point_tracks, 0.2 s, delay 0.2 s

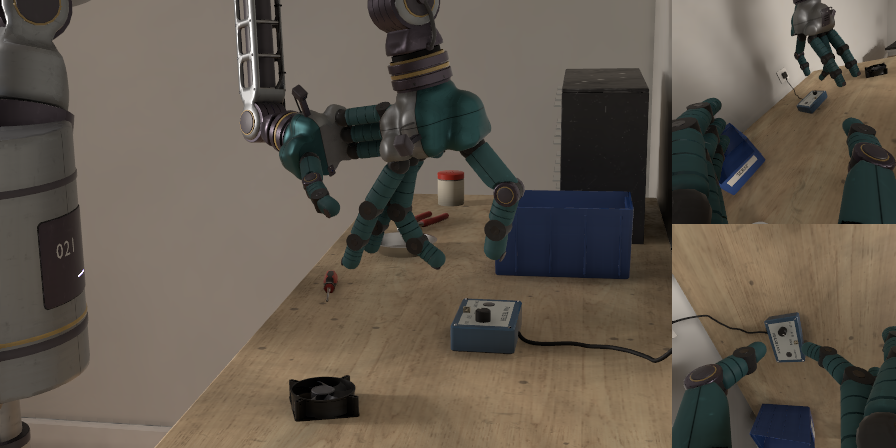R 178 31 1575, 25 95 19, -87 13 48, 61, tips 0 -46 232, 37 159 211, 0 44 234, -37 159 211. L 73 -96 1927, 61 29 -73, -73 56 -39, 202, tips 0 120 232, 37 -117 234, 0 -117 234, -37 -117 234. Camera 542, -3 -97 -23
0: (441.9, 163.2, 1.552)
1: (488.7, 241.4, 1.556)
2: (435.6, 248.5, 1.594)
3: (0.000, -0.046, 0.232)
4: (0.037, 0.159, 0.211)
5: (0.000, 0.044, 0.234)
6: (-0.037, 0.159, 0.211)
10: (334.7, 150.0, 2.015)
11: (330.1, 202.3, 1.884)
12: (422.8, 133.3, 1.970)
13: (0.000, 0.120, 0.232)
14: (0.037, -0.117, 0.234)
15: (0.000, -0.117, 0.234)
16: (-0.037, -0.117, 0.234)

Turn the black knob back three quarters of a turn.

0: (401.6, 139.3, 1.549)
1: (464.1, 206.4, 1.549)
2: (414.4, 224.6, 1.590)
3: (0.000, -0.046, 0.231)
4: (0.037, 0.163, 0.207)
6: (-0.037, 0.163, 0.207)
10: (335.0, 150.0, 2.015)
11: (330.7, 202.6, 1.884)
12: (423.1, 133.3, 1.970)
